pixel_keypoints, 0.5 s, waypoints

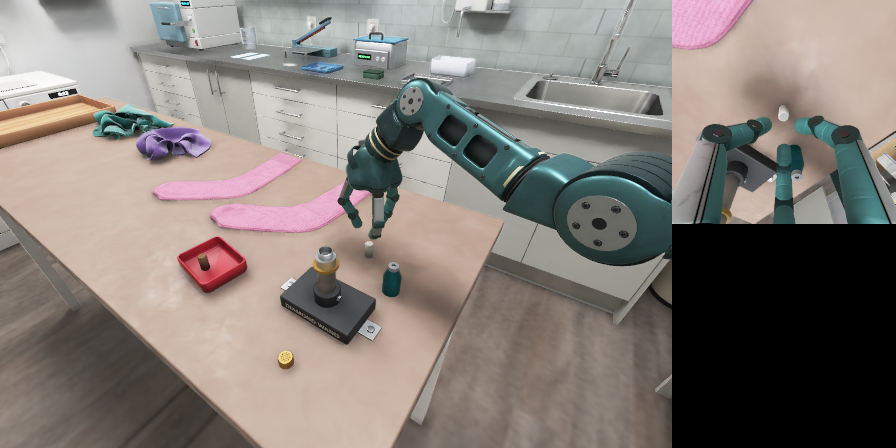R 67 1 630, 2 80 60, 92 22 -33, 32, tips 0 -26 153, 20 12 152, -21 12 152. Base. Camera 460, -2 -80 -60

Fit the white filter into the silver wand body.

R535454557518525551546535549t500500500i502501500m500500501 B500500500
